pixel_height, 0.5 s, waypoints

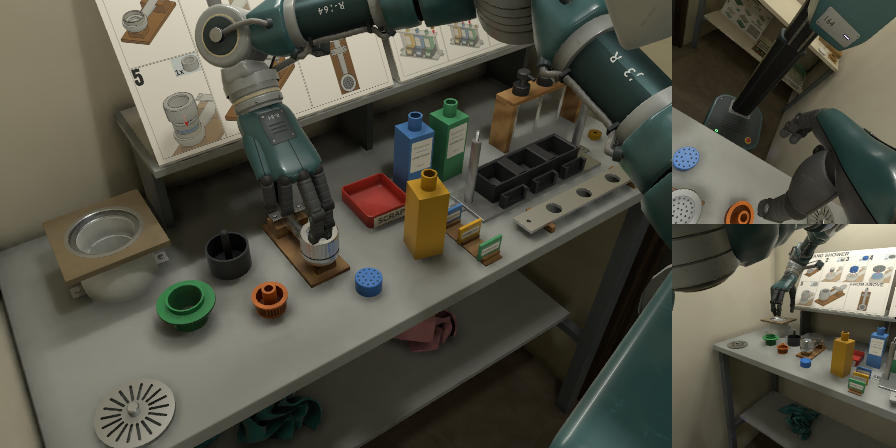R -59 481 580, 1 100 -3, 52 -3 -85, 79, tips 15 0 124, 24 94 126, 6 94 125, -10 40 66, -21 39 60. Camera 680, -2 66 76, 100 3 0

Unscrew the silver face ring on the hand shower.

R309204144501609499499t500500500m500500500r500500500l500500500
